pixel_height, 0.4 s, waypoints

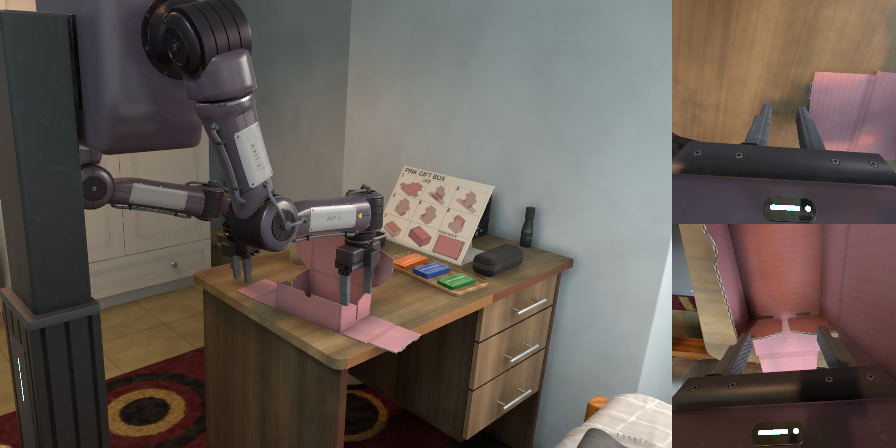R 70 532 1218, 1 100 0, 60 -1 80, 79. L -222 589 1439, 10 99 13, 81 0 -59, 30. Base. Camera 610, 1 29 96, 100 -4 0

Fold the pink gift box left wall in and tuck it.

R354298067499500501501 L242278012501500500500
